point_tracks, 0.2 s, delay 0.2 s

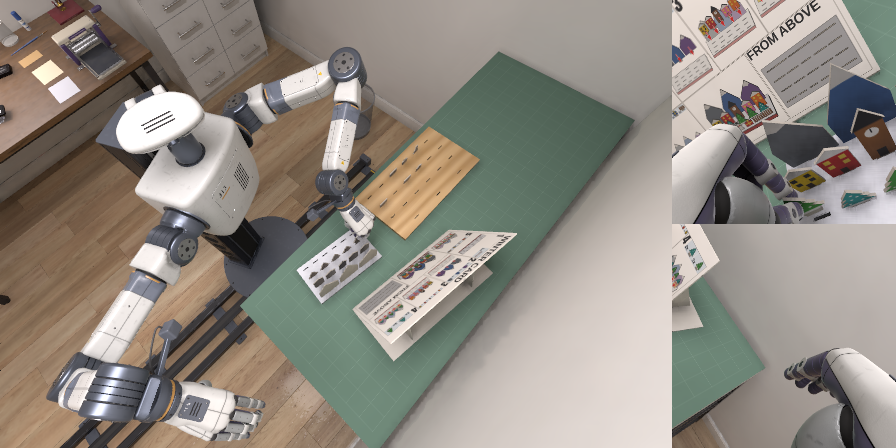R -202 336 651, 8 39 92, 94 27 -19, 96, tips 15 -12 123, 21 106 124, 4 106 125, -13 107 122, -28 104 102. L 71 38 1066, 9 41 91, -72 -60 35, 0, tips 15 -38 125, 17 -51 125, 7 -44 63, -10 -42 56, -22 -41 51. Base. Camera 1877, -8 -39 -92
0: (204.2, 401.8, 0.541)
1: (205.1, 385.2, 0.662)
2: (257.9, 407.1, 0.639)
3: (0.015, -0.012, 0.123)
4: (0.021, 0.106, 0.124)
5: (0.004, 0.106, 0.125)
6: (-0.013, 0.107, 0.122)
7: (-0.028, 0.104, 0.102)
10: (356.0, 219.0, 0.957)
11: (355.1, 232.9, 1.069)
12: (359.8, 236.8, 1.062)
13: (0.015, -0.038, 0.125)
14: (0.017, -0.051, 0.125)
15: (0.007, -0.044, 0.063)
16: (-0.010, -0.042, 0.056)
17: (-0.022, -0.041, 0.051)
base: (0.000, 0.000, 0.000)

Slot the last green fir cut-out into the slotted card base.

0: (204.4, 401.9, 0.541)
1: (205.3, 385.2, 0.662)
2: (258.0, 407.2, 0.639)
10: (355.7, 221.0, 0.970)
11: (354.8, 234.1, 1.083)
12: (359.3, 238.1, 1.076)
13: (0.018, -0.049, 0.121)
14: (0.017, -0.048, 0.123)
15: (0.007, -0.044, 0.064)
16: (-0.010, -0.042, 0.057)
